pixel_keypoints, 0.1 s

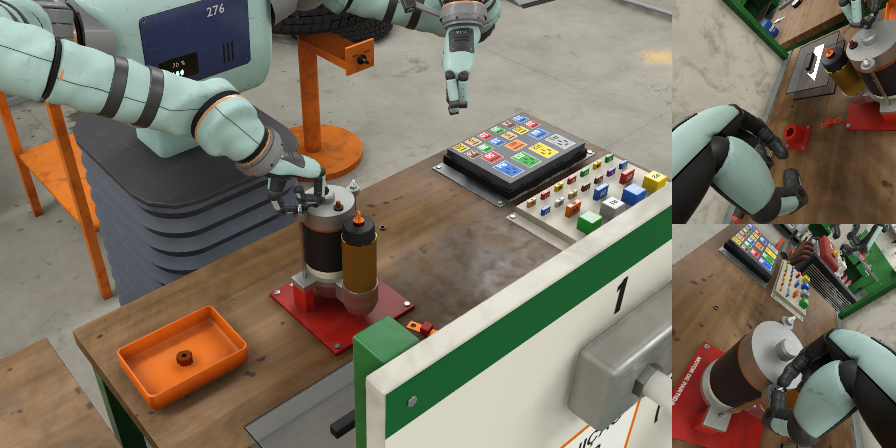R -47 -15 1053, 4 80 60, 94 -24 26, 1, tips 14 28 90, 15 47 92, 5 37 57. L 169 -167 1119, 3 80 60, 3 -60 80, 6, tips 14 -26 91, 15 -52 92, 5 -37 62. Base. Camera 795, -3 -80 -60

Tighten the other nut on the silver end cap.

R459369500459483502470482498t502511495i502491494m500500500 L621210500614320502616335499t500501500i500500500m500500500 B500500500
